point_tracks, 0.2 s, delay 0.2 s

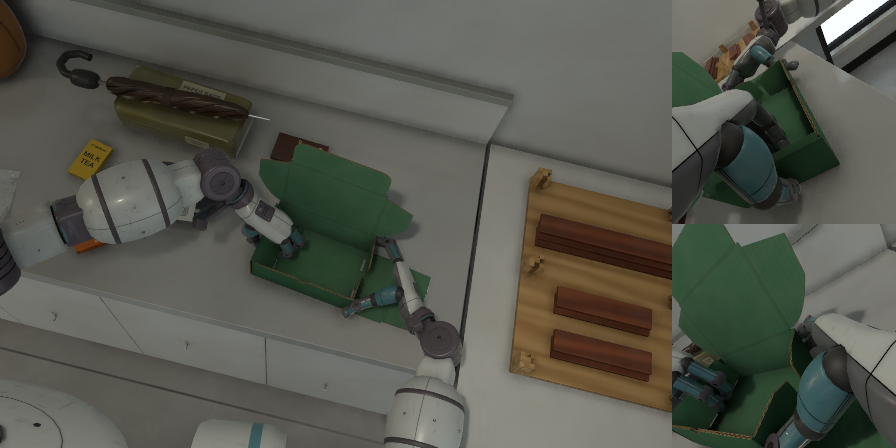R 45 110 1397, -91 -14 39, 31 -85 43, 119, tips 22 -36 138, 30 152 136, 6 147 143. L -146 51 1407, -7 44 90, -95 -29 7, 40, tips 21 -26 153, 30 -86 154, 6 -89 154. Base. Camera 1342, 9 -42 -90
0: (406.2, 281.4, 1.351)
1: (345.5, 300.1, 1.368)
2: (364.0, 245.2, 1.427)
3: (0.022, -0.036, 0.138)
4: (0.030, 0.152, 0.136)
5: (0.006, 0.147, 0.143)
10: (268.5, 222.0, 1.300)
11: (257.4, 241.5, 1.410)
12: (282.9, 249.4, 1.405)
13: (0.021, -0.026, 0.153)
14: (0.030, -0.086, 0.154)
15: (0.006, -0.089, 0.154)
base: (0.000, 0.000, 0.000)

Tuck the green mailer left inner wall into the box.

0: (404.7, 281.7, 1.351)
1: (344.0, 300.2, 1.368)
2: (362.7, 245.3, 1.427)
3: (0.022, -0.033, 0.139)
4: (0.030, 0.151, 0.138)
5: (0.006, 0.146, 0.143)
10: (269.1, 223.9, 1.308)
11: (260.5, 244.0, 1.417)
12: (280.7, 250.2, 1.413)
13: (0.022, -0.030, 0.153)
14: (0.030, -0.087, 0.154)
15: (0.006, -0.090, 0.154)
